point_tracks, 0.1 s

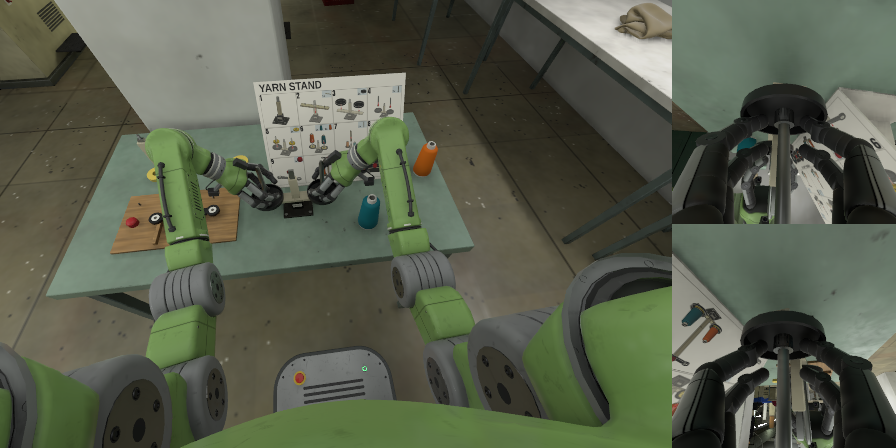R -48 -107 736, -64 33 69, -13 84 -52, 34, tips 18 -25 147, 18 25 147, -18 26 147, -18 -26 146. L -186 -92 726, 63 26 73, -26 -82 51, 34, tips 18 25 146, 18 -25 147, -18 -26 146, -18 26 146. Base. Camera 649, 0 -53 -85
0: (346.4, 164.9, 0.653)
1: (319.7, 178.3, 0.750)
2: (316.7, 192.9, 0.722)
3: (0.018, -0.025, 0.147)
4: (0.018, 0.025, 0.147)
5: (-0.018, 0.026, 0.147)
6: (-0.018, -0.026, 0.146)
10: (229.7, 173.0, 0.637)
11: (267.9, 183.2, 0.739)
12: (270.4, 197.6, 0.712)
13: (0.018, 0.025, 0.146)
14: (0.018, -0.025, 0.147)
15: (-0.018, -0.026, 0.146)
16: (-0.018, 0.026, 0.146)
base: (0.000, 0.000, 0.000)

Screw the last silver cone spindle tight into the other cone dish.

0: (346.5, 161.2, 0.644)
1: (319.1, 176.9, 0.738)
2: (316.7, 188.6, 0.715)
3: (0.018, -0.020, 0.147)
4: (0.018, 0.021, 0.147)
5: (-0.018, 0.021, 0.147)
6: (-0.018, -0.022, 0.146)
10: (228.1, 169.6, 0.627)
11: (267.1, 181.8, 0.727)
12: (269.1, 193.7, 0.705)
13: (0.018, 0.020, 0.146)
14: (0.018, -0.019, 0.146)
15: (-0.018, -0.022, 0.146)
16: (-0.018, 0.023, 0.146)
base: (0.000, 0.000, -0.001)
